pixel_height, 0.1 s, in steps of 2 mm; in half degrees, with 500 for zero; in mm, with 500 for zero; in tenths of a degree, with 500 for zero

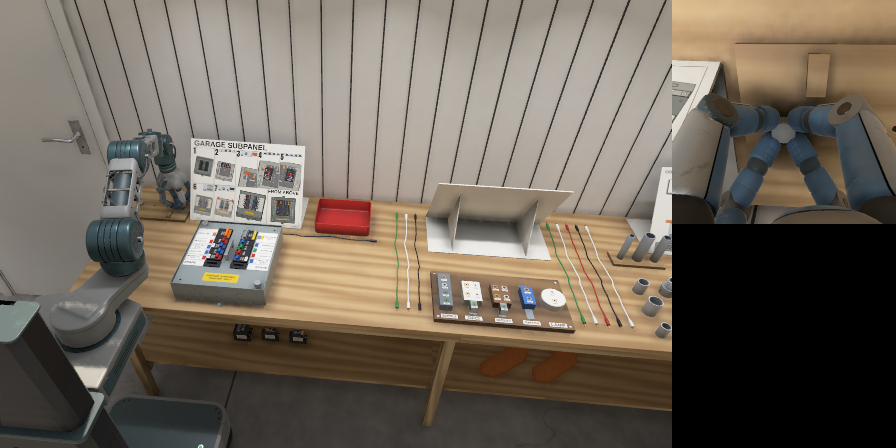R -586 1110 1415, 6 100 0, -63 4 77, 17, tips 0 -18 156, 18 0 156, 0 17 156, -18 0 156. Base. Camera 1939, 1 65 76, 100 -1 0

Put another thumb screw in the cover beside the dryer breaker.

R179202416500500500485t500506497i489500495m500489495r511500495 B500500500
